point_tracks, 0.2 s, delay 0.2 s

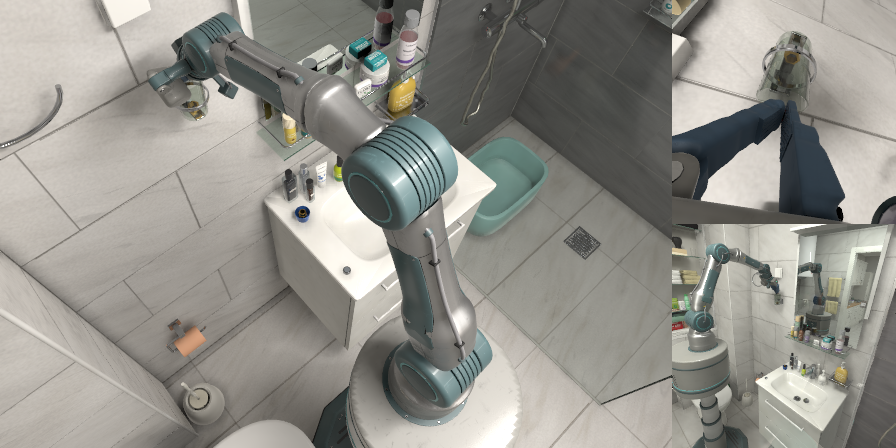R -300 -290 1018, -47 -7 88, -73 59 -35, 2. Camera 2272, 2 -48 -88
0: (194.7, 61.0, 0.913)
1: (184.4, 70.4, 1.022)
2: (175.1, 75.9, 1.014)

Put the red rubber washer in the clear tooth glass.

0: (195.3, 63.3, 0.919)
1: (184.7, 72.7, 1.028)
2: (176.1, 77.7, 1.021)
